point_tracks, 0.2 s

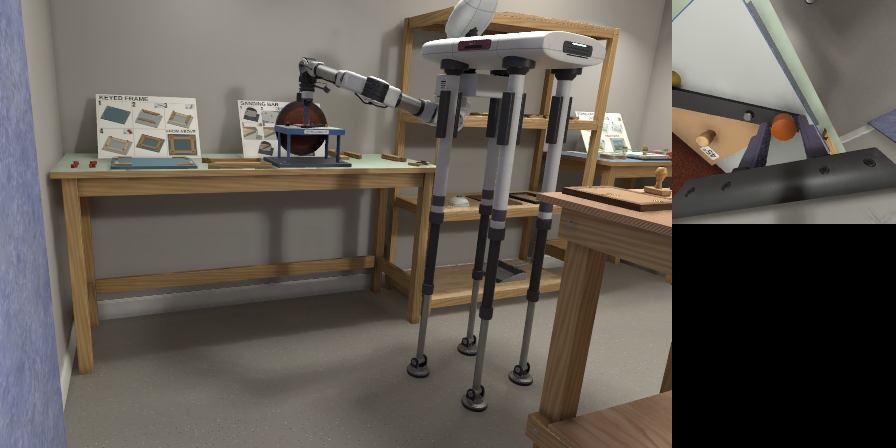R -127 -444 2105, -5 97 25, 7 25 -96, 39. Base. Camera 1111, 5 -97 -25
0: (306.3, 90.6, 2.075)
1: (305.2, 119.2, 2.133)
2: (305.5, 119.9, 2.077)
base: (0.000, 0.000, 0.000)

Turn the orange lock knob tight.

0: (306.1, 90.4, 2.075)
1: (302.0, 118.9, 2.129)
2: (308.7, 119.7, 2.081)
